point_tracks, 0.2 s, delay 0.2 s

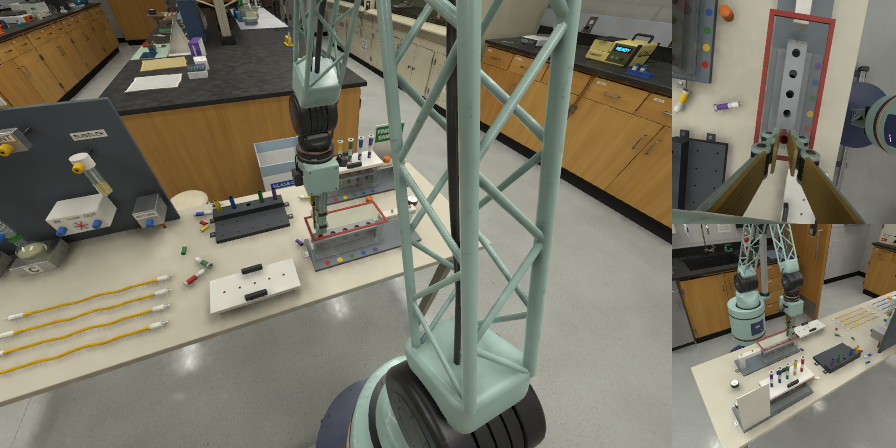R -49 3 780, 0 71 71, 34 66 -66, 14. Base. Camera 682, 0 -70 -71
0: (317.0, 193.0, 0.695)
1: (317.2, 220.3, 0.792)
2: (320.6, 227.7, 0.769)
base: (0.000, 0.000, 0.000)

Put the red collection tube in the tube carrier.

0: (317.3, 198.6, 0.709)
1: (317.9, 225.5, 0.803)
2: (320.3, 231.0, 0.786)
